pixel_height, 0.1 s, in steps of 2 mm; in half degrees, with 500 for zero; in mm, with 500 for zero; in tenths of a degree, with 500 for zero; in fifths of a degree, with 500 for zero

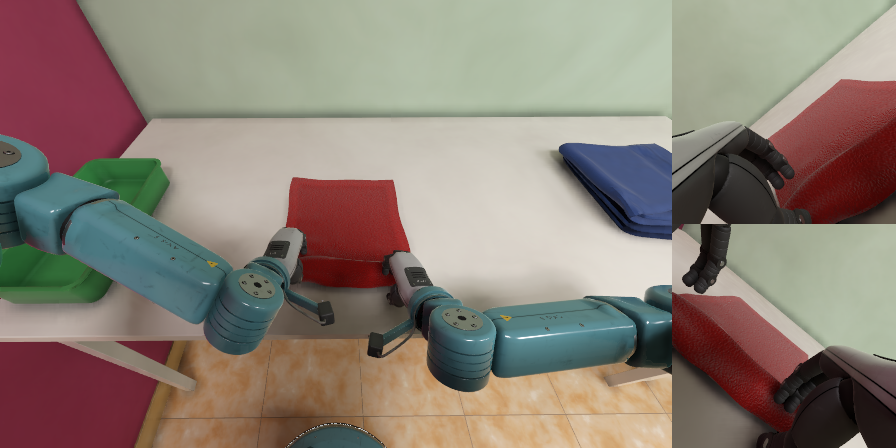R 105 470 245, -9 95 29, 0 -29 96, 33, tips 15 23 125, 21 71 125, 4 71 125. L -70 438 272, 8 95 29, 0 29 -96, 34, tips 15 -22 124, 21 -72 126, 4 -71 125. Base. Head 0 50. Camera 1292, 0 77 64, 100 0 0

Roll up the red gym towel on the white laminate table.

R389282411500500500499t500500500i500500500m500501500 L298269425508500500502t500501500i500499500m500499500 B500500500
